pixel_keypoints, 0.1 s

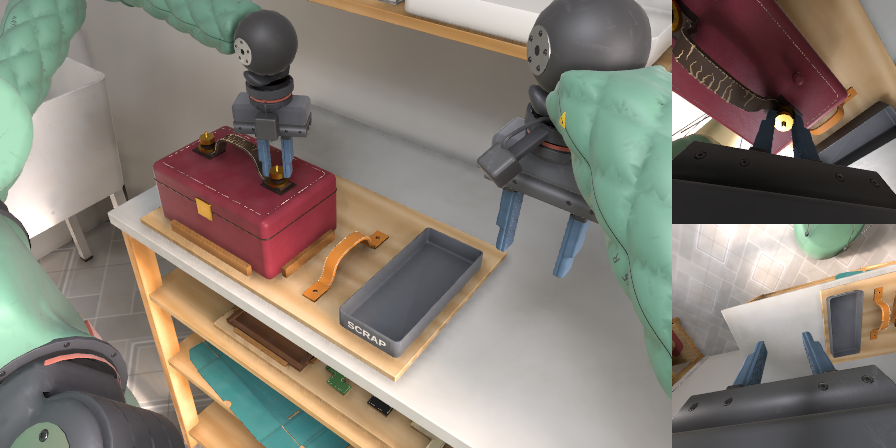R 196 25 599, 1 78 63, -77 -40 50, 50. L -94 -90 974, 1 78 63, 99 8 -12, 23. Camera 708, -1 -78 -63

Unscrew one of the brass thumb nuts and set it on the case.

R723381500 L435315499446414504434418493
